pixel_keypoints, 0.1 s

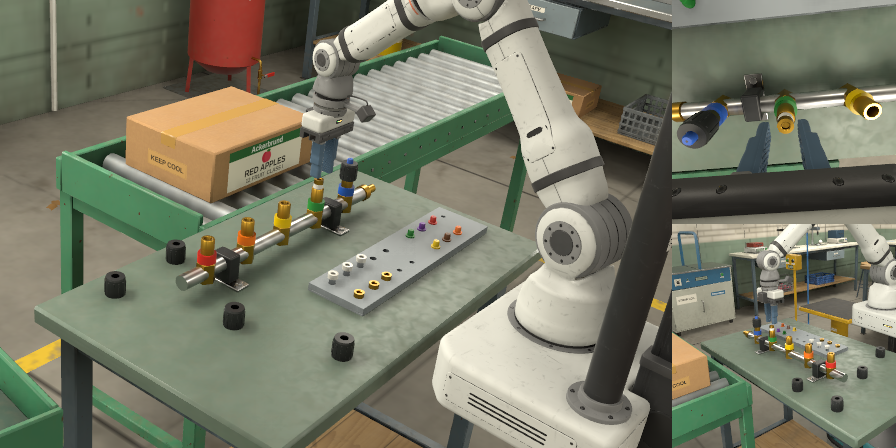R -27 -107 1808, -13 88 45, -58 30 -75, 28. Base. Camera 866, 12 -89 -45

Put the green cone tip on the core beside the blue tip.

R510330501508412501495421501
